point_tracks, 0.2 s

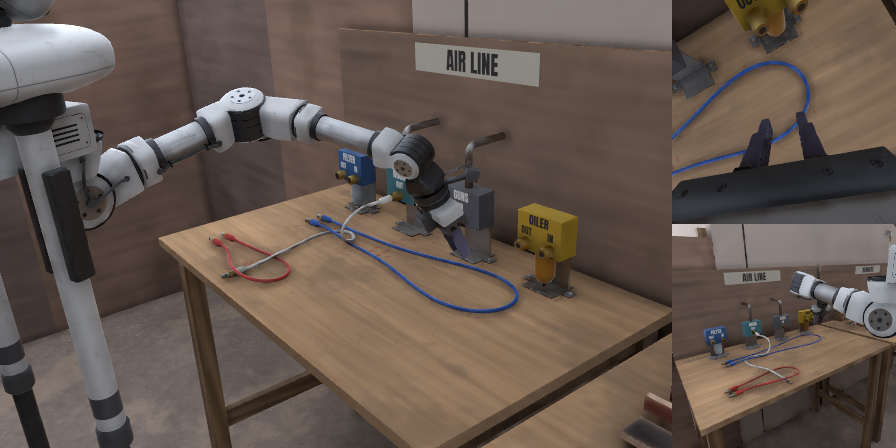R 243 46 1308, 47 75 46, 32 34 -88, 31. Camera 680, -8 -92 -37
0: (434.1, 199.6, 1.252)
1: (452.4, 241.8, 1.330)
2: (465.2, 251.5, 1.285)

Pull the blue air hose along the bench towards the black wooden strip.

0: (447.7, 222.5, 1.235)
1: (466.3, 264.5, 1.311)
2: (479.0, 275.1, 1.266)
